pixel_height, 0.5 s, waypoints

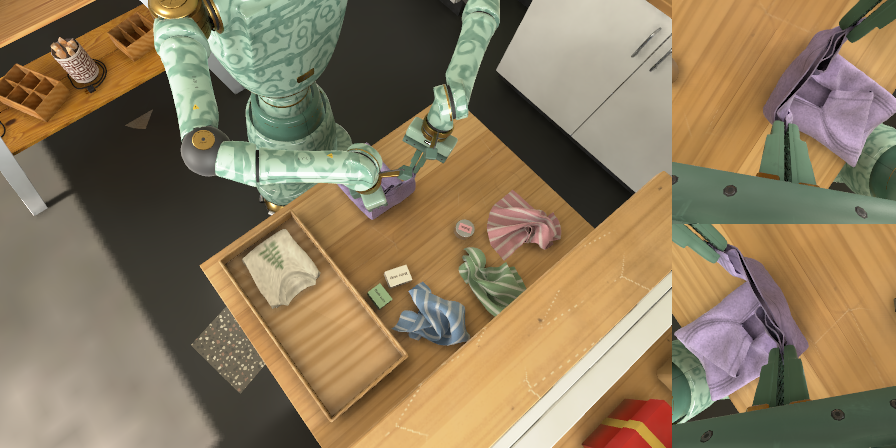R 92 889 400, 24 96 14, 30 6 -95, 3. L 193 886 479, -20 96 -21, -85 -6 52, 3. Base. Camera 1011, -1 94 34, 100 1 0

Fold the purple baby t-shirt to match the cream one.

R355177107487500490497 L392149107487500491497 B500500500
